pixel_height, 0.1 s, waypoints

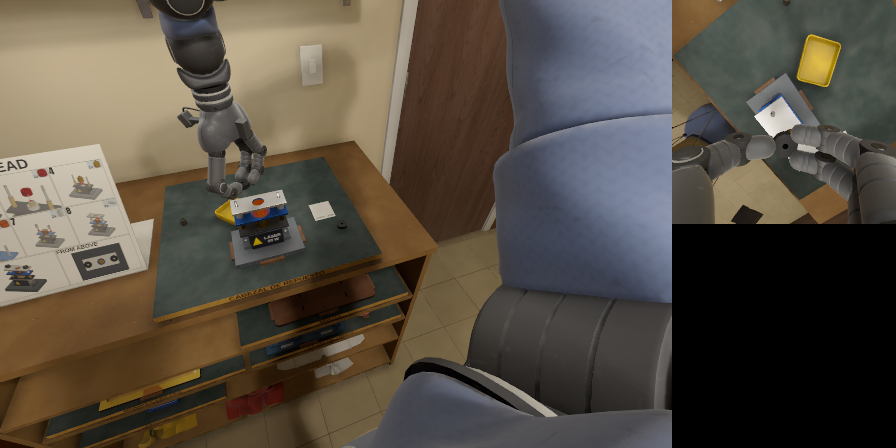R -197 377 498, 2 100 5, 33 -5 94, 15, tips 0 -21 158, 15 16 160, -15 17 161. Base. Camera 588, 0 70 71, 100 0 0

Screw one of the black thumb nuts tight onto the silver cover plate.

R232191198500438501486t500505498i500495497m500493497 B500500500
